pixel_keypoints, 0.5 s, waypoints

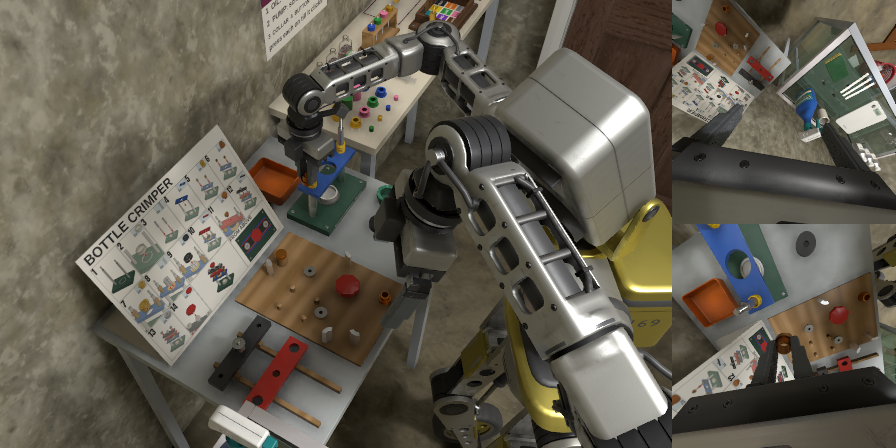R -60 -103 1295, 0 63 77, 75 51 -42, 19. L 61 59 730, -29 61 74, 3 78 -62, 110. Base. Camera 1953, 0 -63 -78

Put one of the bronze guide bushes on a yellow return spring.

R472310521470372518478381520 L591478500 B500500500
